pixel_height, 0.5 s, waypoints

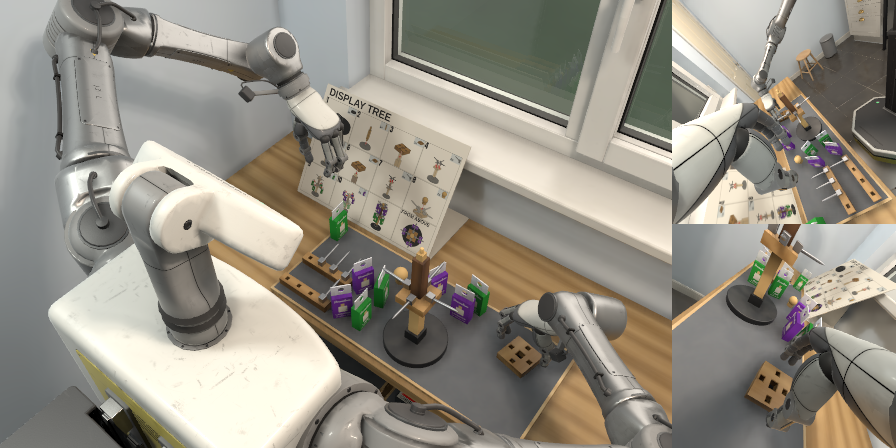R 330 1135 728, 0 100 -1, -61 1 79, 81, tips 11 2 134, 26 100 135, 7 100 135, -11 44 71. L -72 839 978, 0 100 0, -77 0 64, 40, tips 14 -23 134, 25 -79 135, 7 -78 135, -11 -44 72. Base. Camera 1192, -3 72 69, 100 5 0

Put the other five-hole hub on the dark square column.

R520353028501499499501t500499500i500500500m500500500r499500499 L318162353500500500501t500500500i500500500m500501500r500500499 B500500500
